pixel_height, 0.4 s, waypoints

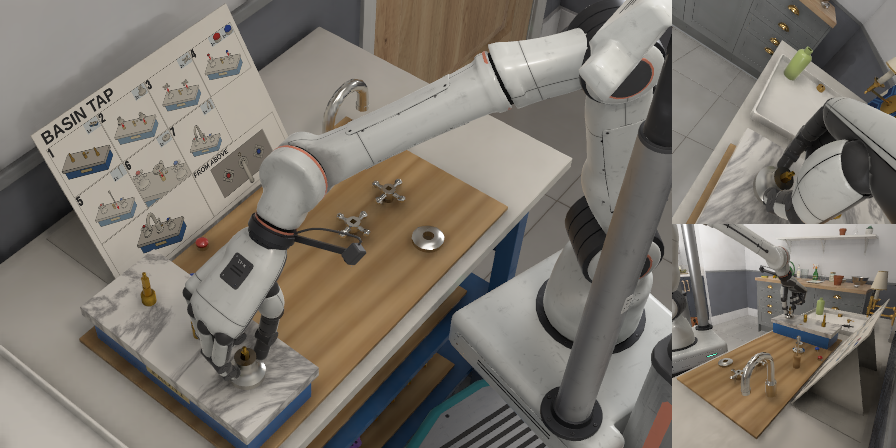R -111 1222 836, 1 100 0, -71 1 -71, 14, tips 23 42 176, 22 91 178, 9 64 99, -14 59 88, -31 58 79. Camera 1352, 1 75 66, 100 -1 0

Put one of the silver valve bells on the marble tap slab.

R245358130500500500495t481505500i518496500m500500499r500500500l501500500
